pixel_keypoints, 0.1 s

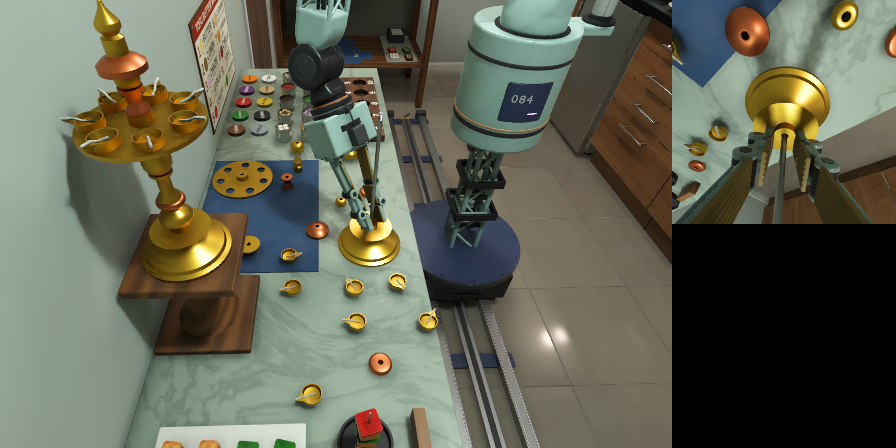R 79 -17 927, 35 87 35, 72 -48 49, 29. Camera 726, 1 -71 -70

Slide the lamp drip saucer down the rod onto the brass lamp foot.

R516418505523501500543480509
